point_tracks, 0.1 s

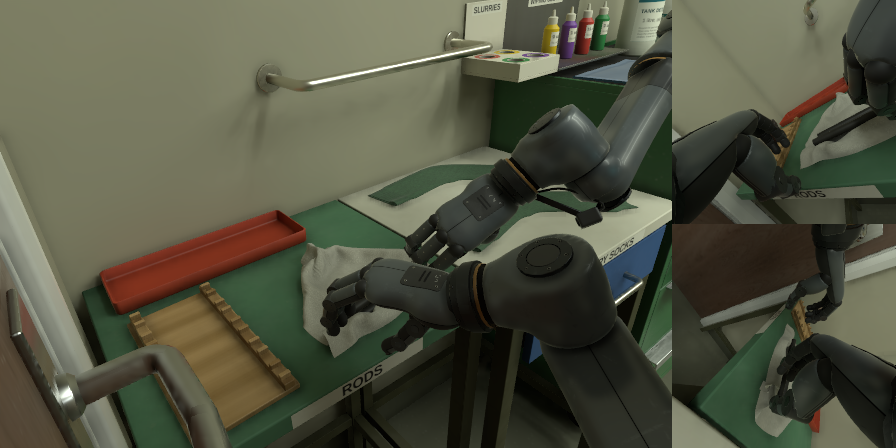R 149 54 657, -26 54 80, -81 33 -49, 32, tips 16 22 123, 26 71 125, 6 71 125, -15 71 121. L 38 119 537, -36 69 62, 81 57 -16, 44, tips 17 -16 124, 26 -77 124, 6 -77 124, -15 -77 121. Camera 425, -7 -88 -48
0: (483.0, 214.0, 0.562)
1: (452.4, 254.6, 0.670)
2: (426.6, 268.3, 0.645)
3: (0.016, 0.022, 0.123)
4: (0.026, 0.071, 0.125)
5: (0.006, 0.071, 0.125)
6: (-0.015, 0.071, 0.121)
10: (416.9, 259.2, 0.462)
11: (390.6, 342.7, 0.532)
12: (345.2, 309.2, 0.542)
13: (0.017, -0.016, 0.124)
14: (0.026, -0.077, 0.124)
15: (0.006, -0.077, 0.124)
16: (-0.015, -0.077, 0.121)

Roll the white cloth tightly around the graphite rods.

0: (480.2, 219.0, 0.568)
1: (447.6, 256.2, 0.678)
2: (422.4, 270.5, 0.651)
3: (0.017, 0.022, 0.123)
10: (416.9, 259.2, 0.462)
11: (390.8, 342.9, 0.532)
12: (345.0, 309.1, 0.542)
